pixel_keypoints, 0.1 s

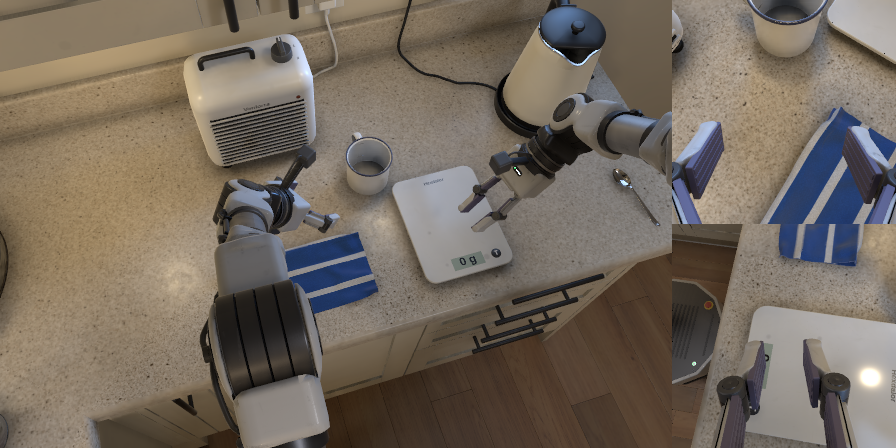R 232 -16 964, -57 60 56, -46 -80 39, 30. L -41 -36 1011, 42 -7 91, 74 60 -30, 88. Camera 992, 0 -45 -89

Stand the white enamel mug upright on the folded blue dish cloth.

R730402476687497479666463479 L475453523529464524476419519
